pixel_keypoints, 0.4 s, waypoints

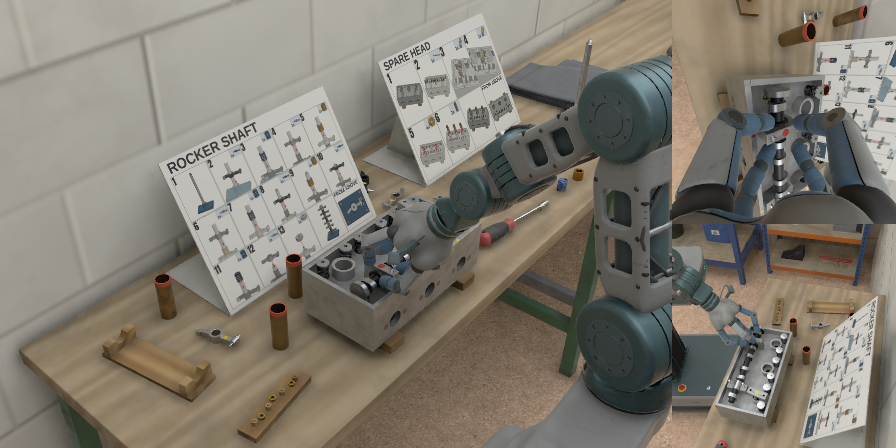R 86 65 1235, -45 42 79, 5 -87 49, 40, tips 0 -30 158, 30 0 157, 0 29 157, -29 0 158. Base. Camera 908, -1 -82 -57

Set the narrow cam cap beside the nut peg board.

R590515502550580504551538500t500507500i494500500m500494500r506500500 B500500500
